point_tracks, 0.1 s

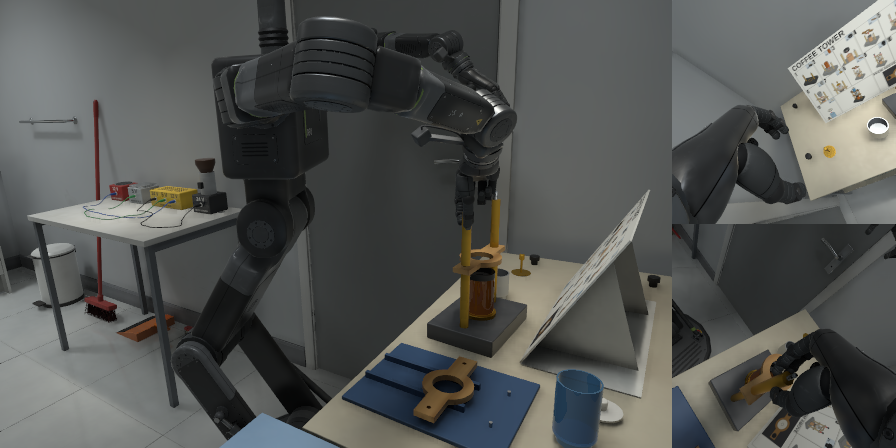R 249 -8 899, 5 96 27, 17 -28 95, 14, tips 15 30 124, 24 58 126, 6 59 125, -10 40 66, -22 38 59. L 385 -273 1244, 5 96 26, -86 -9 50, 70, tips 15 -4 124, 24 -89 126, 6 -90 126, -10 -40 66, -22 -39 59. Base. Camera 503, -5 -96 -27
0: (467.4, 155.7, 0.866)
1: (466.4, 221.0, 0.883)
2: (464.7, 216.3, 0.915)
3: (0.015, 0.030, 0.124)
4: (0.024, 0.058, 0.126)
5: (0.006, 0.059, 0.125)
6: (-0.010, 0.040, 0.066)
7: (-0.022, 0.038, 0.059)
10: (482.3, 71.9, 1.212)
11: (463.8, 119.8, 1.267)
12: (498.5, 119.2, 1.221)
13: (0.015, -0.004, 0.124)
14: (0.024, -0.089, 0.126)
15: (0.006, -0.090, 0.126)
16: (-0.010, -0.040, 0.066)
17: (-0.022, -0.039, 0.059)
base: (0.000, 0.000, 0.000)

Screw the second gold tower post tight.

0: (467.7, 155.7, 0.866)
1: (465.0, 220.0, 0.890)
2: (466.5, 217.3, 0.907)
3: (0.016, 0.039, 0.122)
4: (0.023, 0.055, 0.124)
5: (0.006, 0.056, 0.124)
6: (-0.010, 0.040, 0.064)
7: (-0.021, 0.039, 0.059)
10: (482.3, 71.8, 1.212)
11: (463.7, 119.8, 1.266)
12: (498.5, 119.2, 1.221)
16: (-0.010, -0.040, 0.065)
17: (-0.021, -0.039, 0.059)
